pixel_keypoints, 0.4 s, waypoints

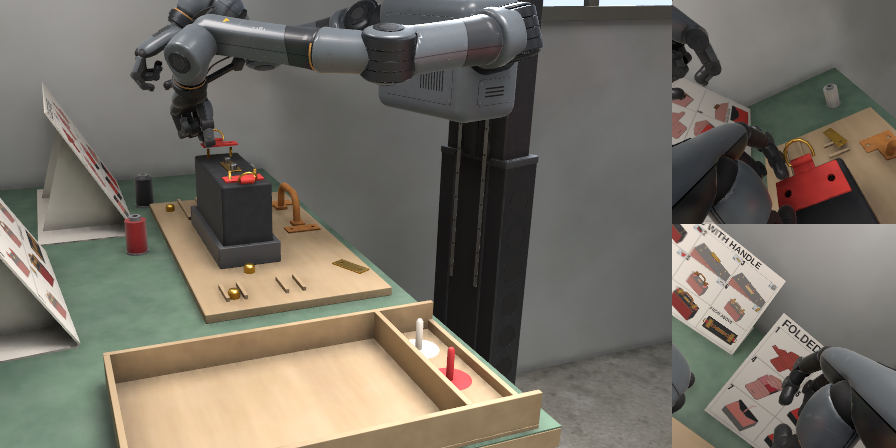R -368 -277 1535, -1 95 32, -93 11 -36, 9, tips 17 29 107, 25 64 109, 6 44 75, -13 40 67. L -260 -156 1476, 20 92 35, 50 21 -84, 14, tips 17 -24 108, 26 -66 110, 6 -45 63, -14 -43 56. Base. Camera 519, 1 -95 -32

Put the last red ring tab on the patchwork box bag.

R319211500332299501314300499t500500501i500500500m500500500r500500500 L358295501372385505367382497t502489496i499512494m500500500r500500500 B500500500
